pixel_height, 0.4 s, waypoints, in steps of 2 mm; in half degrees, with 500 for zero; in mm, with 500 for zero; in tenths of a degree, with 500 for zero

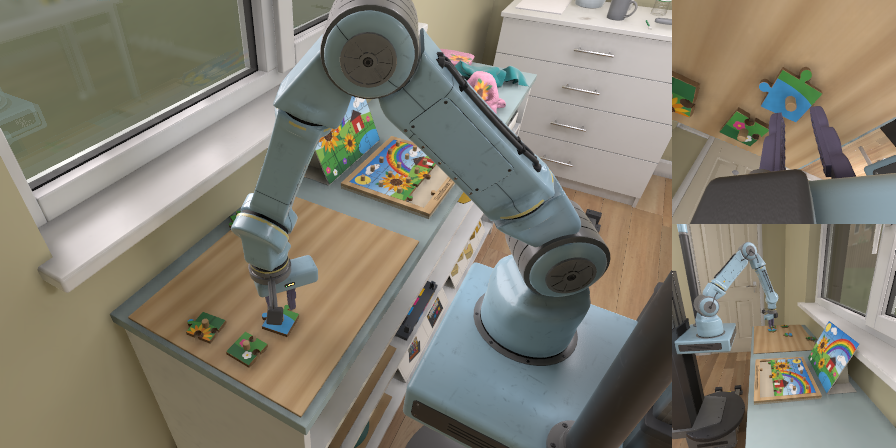R -107 649 559, 0 100 0, 92 0 38, 25. Base. Camera 1504, 0 63 77, 100 0 0

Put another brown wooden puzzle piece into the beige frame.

R275314416500500500500 B500500500
